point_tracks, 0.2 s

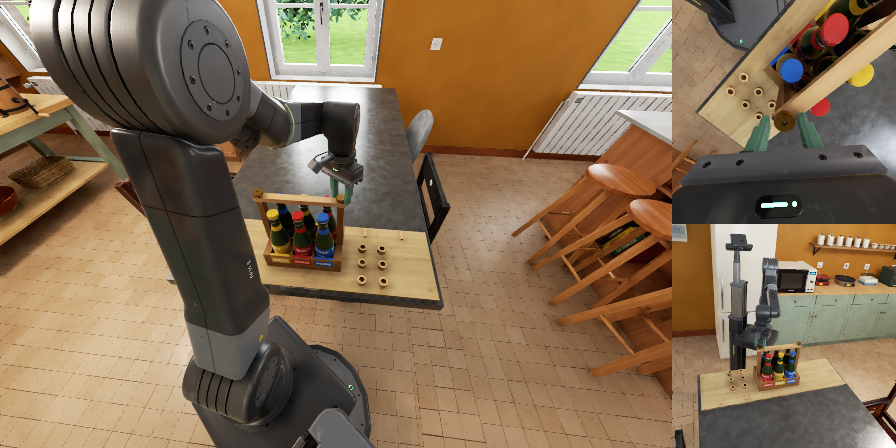R 16 -80 662, 0 67 74, -73 -50 46, 40. Base. Head -49 48. Camera 745, 0 -67 -74
0: (341.0, 160.2, 0.573)
1: (347.9, 200.5, 0.648)
2: (332.9, 191.4, 0.675)
base: (0.000, 0.000, 0.000)
head: (-0.853, 0.838)

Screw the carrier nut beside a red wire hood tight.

0: (340.9, 160.1, 0.572)
1: (349.3, 198.9, 0.652)
2: (331.3, 192.7, 0.671)
head: (-0.850, 0.837)
